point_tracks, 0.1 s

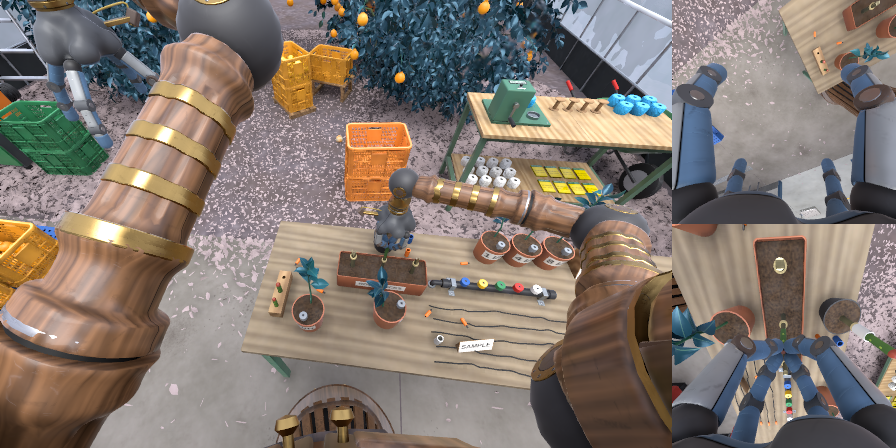R 186 64 931, 1 61 79, 82 -46 34, 9, tips 0 -15 178, 14 0 178, 0 14 178, -15 0 179. L -464 -250 579, 0 61 79, 99 -10 8, 195, tips 0 110 179, 110 0 179, 0 -110 179, -110 0 179. Base. Camera 1062, 0 -61 -79
0: (393.3, 220.0, 0.836)
1: (384.6, 243.1, 0.926)
2: (390.8, 239.1, 0.936)
3: (0.000, -0.015, 0.178)
4: (0.014, 0.000, 0.178)
5: (0.000, 0.014, 0.178)
6: (-0.015, 0.000, 0.179)
10: (81.9, 46.6, 0.484)
11: (174.5, 105.8, 0.587)
12: (70.8, 112.4, 0.570)
13: (0.000, 0.110, 0.179)
14: (0.110, 0.000, 0.179)
15: (0.000, -0.110, 0.179)
16: (-0.110, 0.000, 0.179)
base: (0.000, 0.000, 0.000)

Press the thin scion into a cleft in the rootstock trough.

0: (388.3, 215.1, 0.818)
1: (379.9, 239.8, 0.906)
2: (387.1, 234.3, 0.920)
3: (0.000, -0.019, 0.178)
4: (0.018, 0.000, 0.178)
5: (0.000, 0.019, 0.178)
6: (-0.019, 0.000, 0.178)
10: (81.7, 46.9, 0.483)
11: (174.4, 106.0, 0.587)
12: (70.7, 112.7, 0.570)
